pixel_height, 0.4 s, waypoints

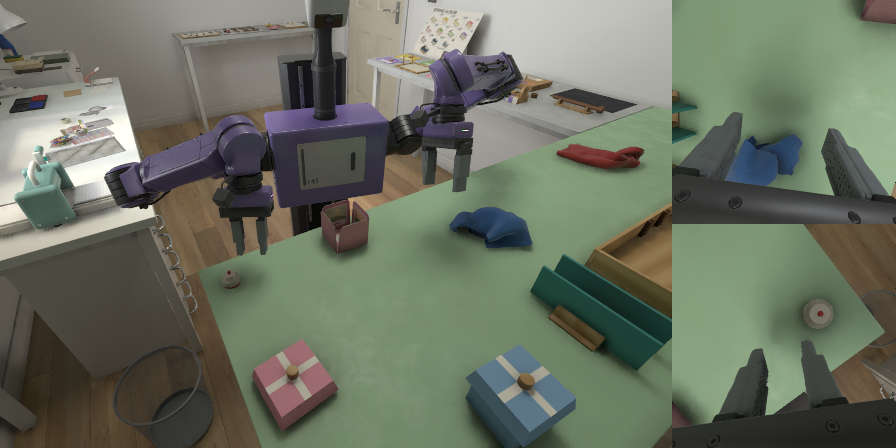R -174 457 513, 1 96 -28, -100 0 -2, 35. L 225 376 624, 1 94 -34, -45 31 84, 80. Base. Camera 519, -1 61 79, 100 1 0

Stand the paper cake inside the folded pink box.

R227265046501501499495 L442181145 B500500500
